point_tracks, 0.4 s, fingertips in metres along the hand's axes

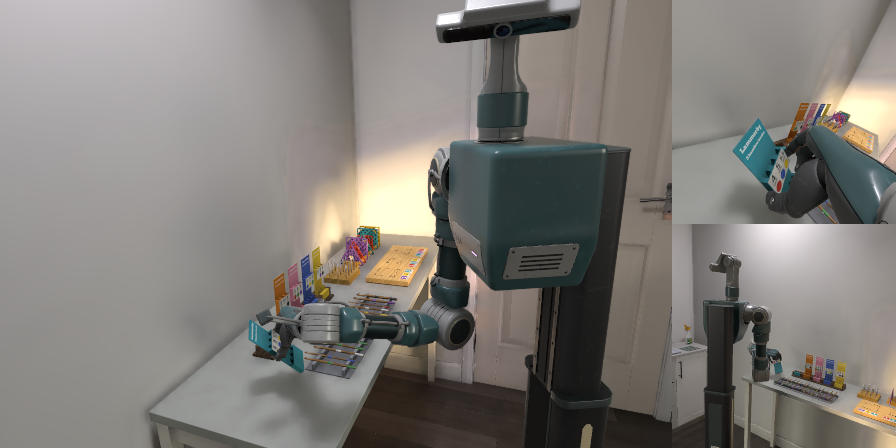R -131 272 955, -38 78 50, -15 -59 79, 35, tips 15 13 124, 15 80 125, 7 45 66, -10 41 59, -22 40 53. Base. Camera 625, -5 -96 -26
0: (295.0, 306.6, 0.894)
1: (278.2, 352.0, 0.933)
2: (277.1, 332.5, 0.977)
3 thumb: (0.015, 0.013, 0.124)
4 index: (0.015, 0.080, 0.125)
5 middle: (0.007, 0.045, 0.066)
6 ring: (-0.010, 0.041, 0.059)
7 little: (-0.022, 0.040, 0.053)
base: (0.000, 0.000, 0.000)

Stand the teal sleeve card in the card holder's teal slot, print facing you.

0: (302.4, 290.8, 0.981)
1: (268.3, 319.3, 1.021)
2: (274.3, 309.4, 1.055)
3 thumb: (0.016, 0.018, 0.124)
4 index: (0.015, 0.075, 0.125)
6 ring: (-0.010, 0.041, 0.060)
7 little: (-0.021, 0.040, 0.053)
